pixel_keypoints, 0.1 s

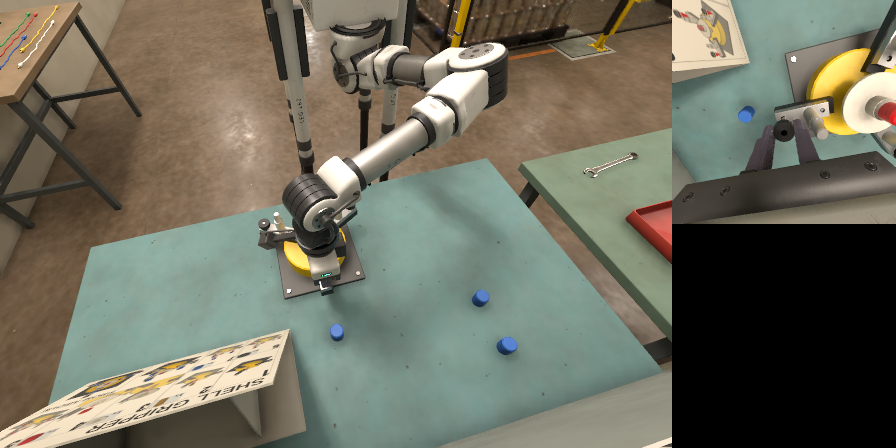R -24 101 611, 5 59 81, -25 -77 58, 26. Base. Camera 679, -5 -59 -81

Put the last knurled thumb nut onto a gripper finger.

R480527507488582519486569493 B500500500
